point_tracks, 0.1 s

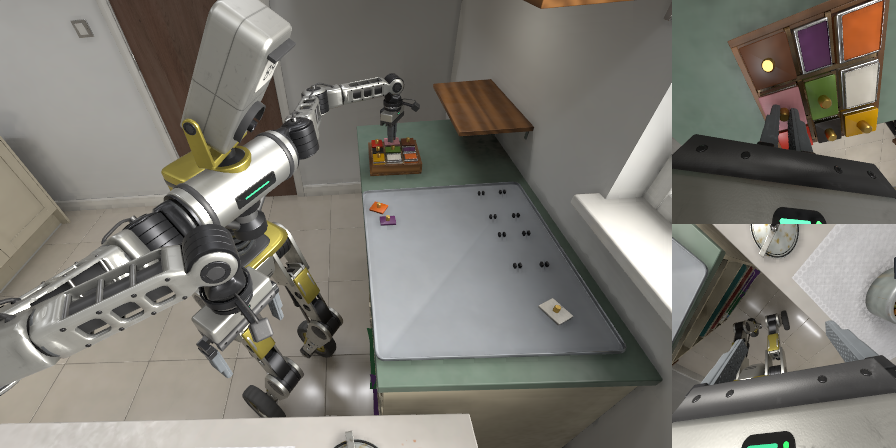R -139 192 567, 8 73 67, -57 59 -57, 110. L 219 -338 1342, 8 74 67, -53 60 -59, 13. Base. Camera 753, -8 -73 -67
0: (230.5, 295.7, 0.486)
1: (277.6, 309.8, 0.604)
2: (221.5, 371.2, 0.530)
10: (391.7, 107.5, 1.261)
11: (389.0, 138.8, 1.332)
12: (392.6, 135.1, 1.352)
base: (0.000, 0.000, 0.000)

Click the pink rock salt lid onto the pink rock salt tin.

10: (391.5, 110.2, 1.267)
11: (389.6, 140.3, 1.343)
12: (391.8, 138.0, 1.354)
